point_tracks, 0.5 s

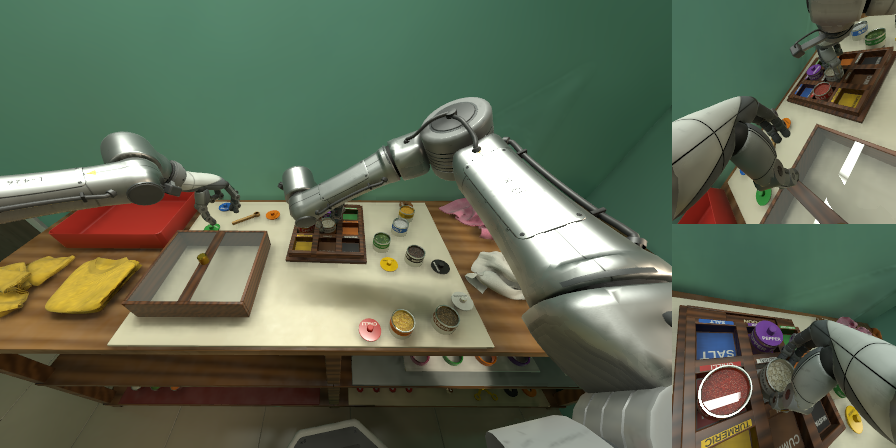R -26 -3 751, 0 74 67, 70 -48 53, 47, tips 13 18 134, 26 81 136, 6 81 135, -11 47 60. L -311 -27 619, 0 74 67, -52 57 -63, 50, tips 13 -18 134, 26 -84 135, 7 -84 135, -11 -43 71. Base. Camera 566, 0 -74 -67
0: (326.3, 192.5, 0.670)
1: (319.9, 227.1, 0.734)
2: (334.2, 217.5, 0.769)
3: (0.013, 0.018, 0.134)
4: (0.026, 0.081, 0.136)
5: (0.006, 0.081, 0.135)
6: (-0.011, 0.047, 0.060)
10: (205.4, 174.6, 0.538)
11: (211.4, 220.2, 0.597)
12: (232.6, 206.4, 0.641)
13: (0.013, -0.018, 0.134)
14: (0.026, -0.084, 0.135)
15: (0.007, -0.084, 0.135)
16: (-0.011, -0.043, 0.071)
base: (0.000, 0.000, 0.000)

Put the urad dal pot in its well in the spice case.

0: (326.8, 193.7, 0.673)
1: (321.9, 226.8, 0.740)
2: (332.9, 219.4, 0.768)
3: (0.013, 0.022, 0.134)
4: (0.026, 0.078, 0.135)
5: (0.006, 0.078, 0.135)
10: (205.4, 174.7, 0.538)
11: (210.2, 221.1, 0.594)
12: (233.6, 205.8, 0.643)
13: (0.012, -0.013, 0.134)
14: (0.026, -0.089, 0.135)
15: (0.007, -0.089, 0.135)
16: (-0.011, -0.044, 0.072)
